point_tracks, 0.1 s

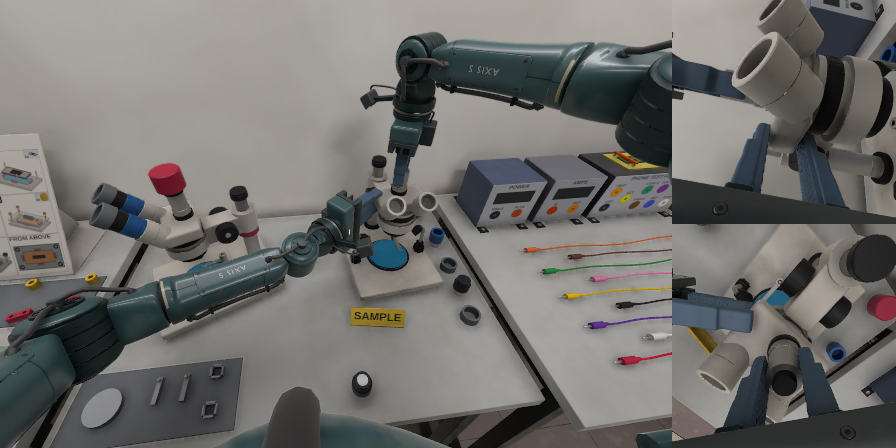R 130 -98 571, 0 74 67, 36 -63 69, 27. L 81 -48 594, 69 -49 54, 0 74 67, 26. Base. Camera 1302, 0 -76 -66
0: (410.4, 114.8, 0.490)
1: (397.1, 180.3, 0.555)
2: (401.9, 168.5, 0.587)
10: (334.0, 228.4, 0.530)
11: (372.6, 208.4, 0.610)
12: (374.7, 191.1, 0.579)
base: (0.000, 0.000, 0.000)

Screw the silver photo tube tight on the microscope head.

0: (410.5, 114.3, 0.489)
1: (398.7, 176.5, 0.563)
2: (400.8, 171.5, 0.577)
10: (334.4, 228.9, 0.529)
11: (373.3, 204.0, 0.600)
12: (374.2, 196.4, 0.587)
